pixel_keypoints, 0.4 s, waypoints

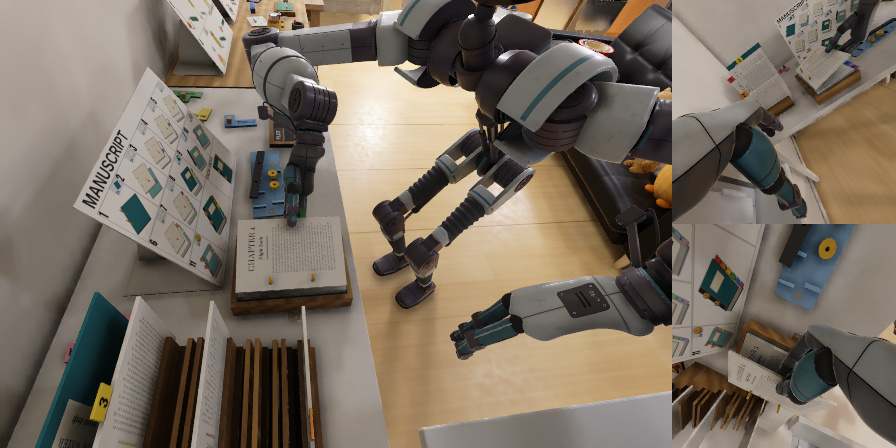R -92 -5 659, -3 88 -47, -12 47 88, 0, tips 21 47 153, 29 67 153, 5 68 154. L 260 172 482, -8 63 77, 99 -4 14, 119, tips 22 14 152, 30 -130 154, 6 -130 154. Base. Camera 614, 8 -63 -77

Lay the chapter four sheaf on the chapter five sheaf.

R461427498455495504455501504t501521492i500489496m500496498 L715613500707659500625672500 B500500500
